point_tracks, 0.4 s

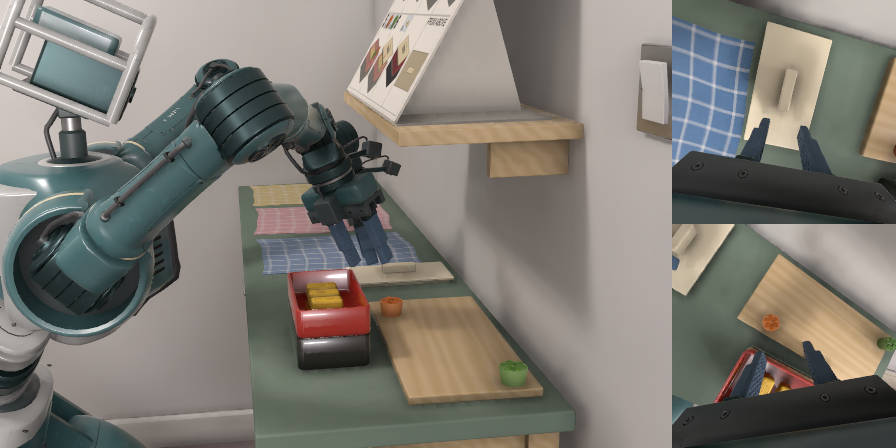R 48 46 1297, 40 86 30, 73 -11 -67, 52. L 58 52 1557, 27 92 26, 12 24 -96, 39. Base. Camera 1281, -2 -97 -24
0: (334.3, 183.1, 1.261)
1: (349.3, 256.5, 1.322)
2: (386.0, 252.5, 1.273)
10: (349.5, 189.1, 1.525)
11: (370.5, 257.2, 1.528)
12: (365.1, 248.1, 1.585)
base: (0.000, 0.000, 0.000)

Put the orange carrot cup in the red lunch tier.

0: (340.8, 187.5, 1.280)
1: (364.5, 255.1, 1.345)
2: (392.3, 256.2, 1.285)
10: (349.4, 189.0, 1.525)
11: (370.5, 257.1, 1.528)
12: (365.1, 248.0, 1.585)
